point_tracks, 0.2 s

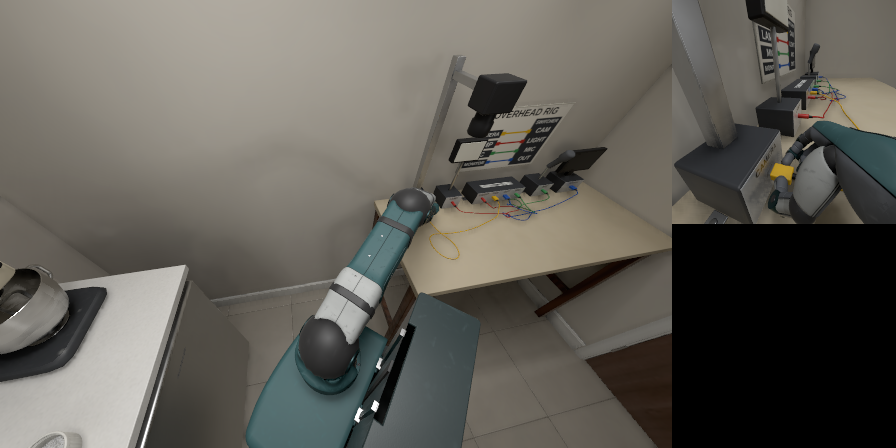R 411 -72 1077, -14 -1 99, 98 -14 14, 7, tips 15 30 107, 18 61 109, 7 45 62. Base. Head -59 47. Camera 1629, 0 -69 -73
0: (435.0, 206.6, 0.959)
1: (417.7, 208.5, 1.075)
2: (423.0, 207.7, 1.079)
3: (0.015, 0.030, 0.107)
4: (0.018, 0.061, 0.109)
5: (0.007, 0.045, 0.062)
base: (0.000, 0.000, 0.000)
head: (-1.027, 0.814)

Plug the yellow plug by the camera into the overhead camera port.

0: (433.8, 205.7, 0.964)
1: (417.3, 207.7, 1.081)
2: (421.2, 207.1, 1.084)
3: (0.019, 0.049, 0.098)
4: (0.023, 0.039, 0.094)
base: (0.000, 0.000, -0.001)
